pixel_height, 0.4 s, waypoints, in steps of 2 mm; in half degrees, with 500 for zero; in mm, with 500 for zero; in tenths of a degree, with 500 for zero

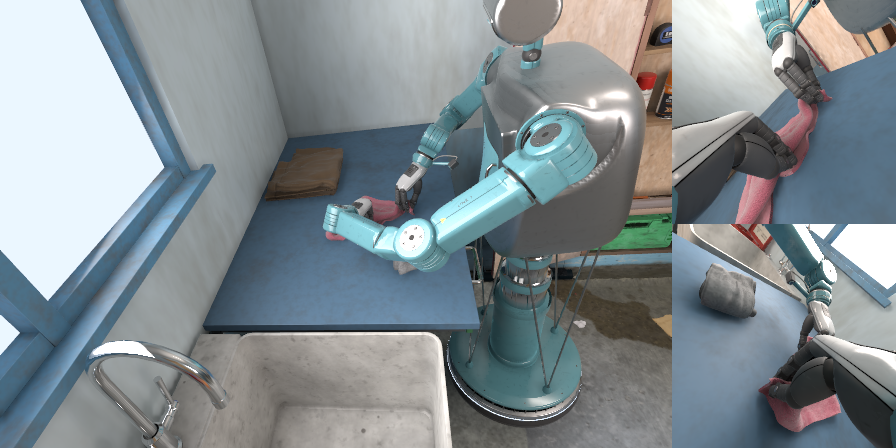R 100 751 1010, -9 99 -5, -87 -10 -48, 1, tips 17 38 124, 21 53 126, 9 54 126. L -29 766 974, 13 94 32, -35 35 -87, 0, tips 12 -48 122, 21 -46 124, 3 -50 126. Base. Camera 1634, -11 61 79, 99 17 0

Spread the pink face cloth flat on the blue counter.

R407206441500500500499t503538479i497472485m496486492 L368221433485500505547t503534502i500470501m502470499 B500500500
